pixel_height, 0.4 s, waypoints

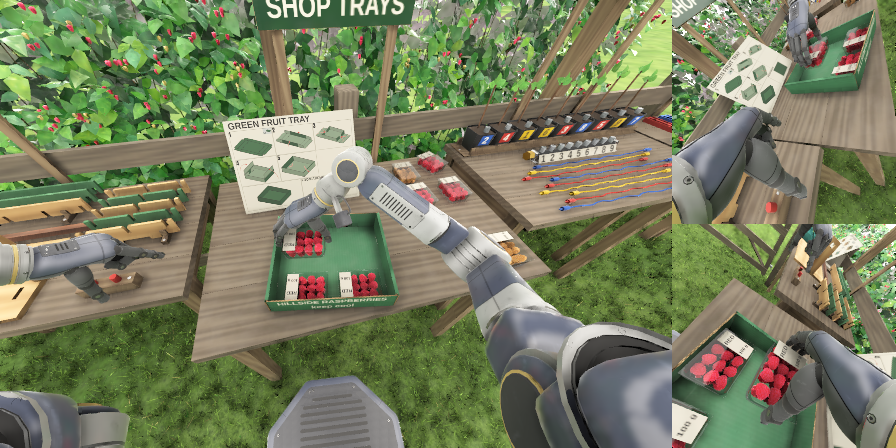R -80 457 344, 0 100 1, -100 0 -7, 96, tips 16 -14 122, 21 110 121, 4 109 125, -13 108 121, -28 104 102. L -419 417 225, 9 99 11, -63 14 -77, 72, tips 15 12 123, 15 -105 124, 6 -44 75, -10 -40 67, -22 -39 60. Base. Head -6 49. Camera 579, 0 75 66, 100 0 0

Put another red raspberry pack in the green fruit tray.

R304241115500500500497t498506501i500499501m501493501r500492502l500500501 L132274162500500500501t500500500i500500500m500500501r500500500l501500499 B500500500 E500500
